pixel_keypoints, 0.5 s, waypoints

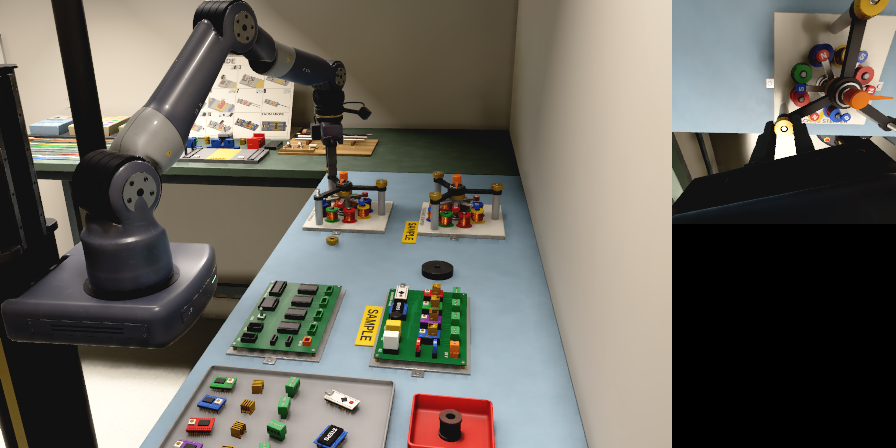R -11 -134 1552, 4 93 37, 13 36 -92, 25. Base. Camera 540, -3 -93 -37

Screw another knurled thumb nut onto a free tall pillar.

R492342499498414489491416509 B500500500
